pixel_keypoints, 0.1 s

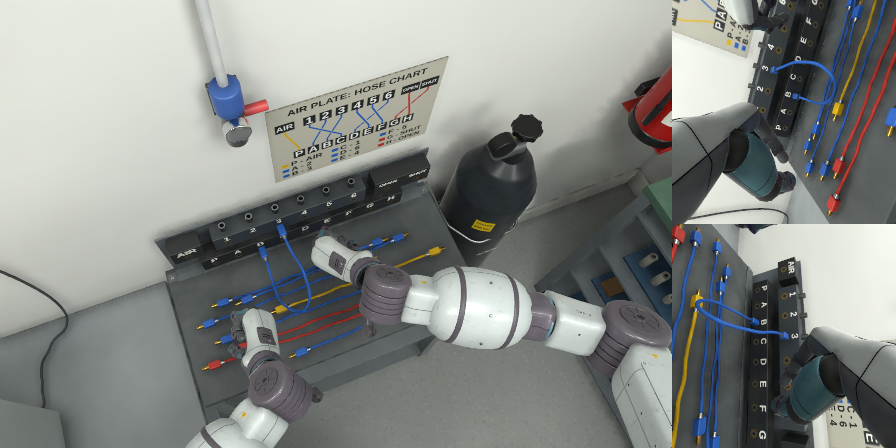R 14 39 1207, 19 -29 94, -93 -35 8, 7, tips 22 39 153, 24 78 154, 9 54 93. L -207 238 1154, -60 27 75, -2 94 -35, 6, tips 22 -39 153, 23 -77 155, 9 -54 93. Base. Camera 2059, 2 -40 -92

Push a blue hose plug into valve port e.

R501548528521527523514520524t500500499i500499500m500500500 L433668512405695506404672508t500500500i500500500m500500500 B500500500
